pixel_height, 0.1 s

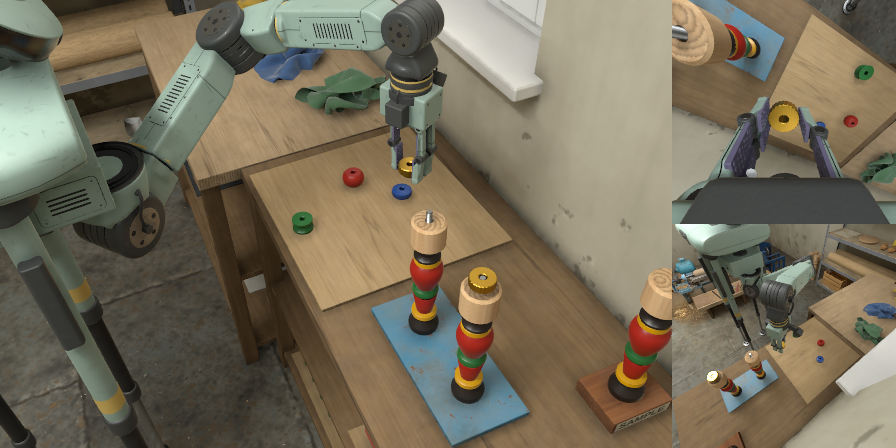R 83 673 863, 0 100 0, -77 0 64, 36. Base. Camera 953, -4 68 73, 100 6 0

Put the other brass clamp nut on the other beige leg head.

R412165292500482500491 B500500500
